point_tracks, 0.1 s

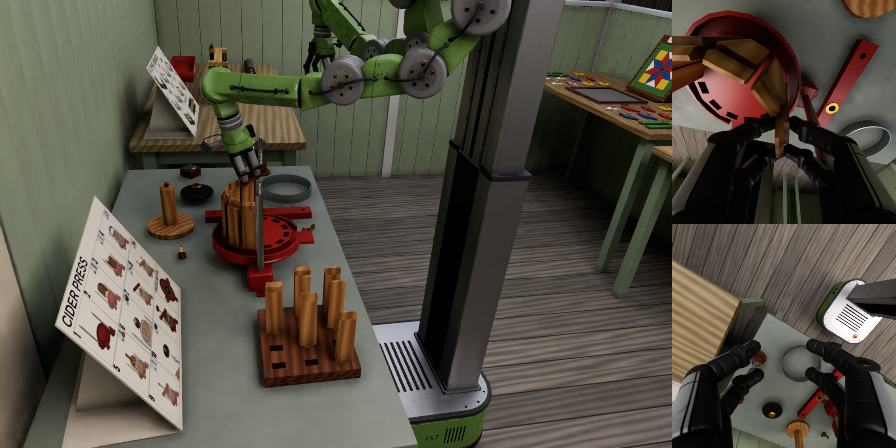R -52 -484 1772, -5 87 48, 69 38 -62, 50, tips 18 -33 147, 18 33 147, -18 33 146, -18 -32 146. L -228 -124 1368, 20 80 57, -43 -46 78, 8, tips 18 10 146, 18 -14 146, -18 -4 146, -18 6 146. Base. Camera 765, 6 -87 -48
0: (321.1, 44.7, 1.714)
1: (312.9, 79.1, 1.793)
2: (326.7, 83.4, 1.750)
3: (0.018, -0.033, 0.147)
4: (0.018, 0.033, 0.147)
5: (-0.018, 0.033, 0.146)
6: (-0.018, -0.032, 0.146)
10: (234.4, 135.5, 1.299)
11: (246.9, 174.1, 1.379)
12: (250.0, 178.2, 1.357)
13: (0.018, 0.010, 0.146)
14: (0.018, -0.014, 0.146)
15: (-0.018, -0.004, 0.146)
16: (-0.018, 0.006, 0.146)
base: (0.000, 0.000, 0.000)

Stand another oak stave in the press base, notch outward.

0: (321.1, 44.7, 1.714)
1: (312.9, 79.1, 1.793)
2: (326.7, 83.5, 1.750)
10: (234.3, 137.1, 1.301)
11: (247.2, 176.1, 1.377)
12: (249.4, 179.0, 1.362)
13: (0.019, -0.005, 0.138)
14: (0.018, 0.008, 0.136)
15: (-0.018, 0.020, 0.132)
16: (-0.018, -0.016, 0.133)
